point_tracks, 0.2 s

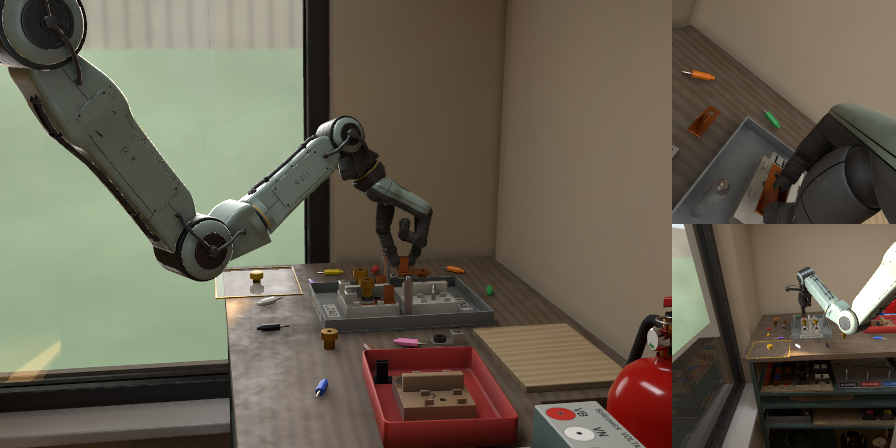R 127 63 1540, 1 98 21, 99 -4 15, 3, tips 20 41 148, 22 71 150, 8 54 76, -14 52 68. Base. Camera 500, 0 -97 -22
0: (403.2, 193.5, 1.515)
1: (396.7, 256.6, 1.538)
2: (408.6, 256.0, 1.542)
3: (0.020, 0.041, 0.148)
4: (0.022, 0.071, 0.150)
5: (0.008, 0.054, 0.076)
6: (-0.014, 0.052, 0.068)
base: (0.000, 0.000, 0.000)

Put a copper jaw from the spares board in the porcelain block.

0: (402.9, 193.3, 1.516)
1: (397.1, 256.4, 1.540)
2: (407.6, 256.0, 1.542)
3: (0.022, 0.053, 0.144)
4: (0.024, 0.059, 0.146)
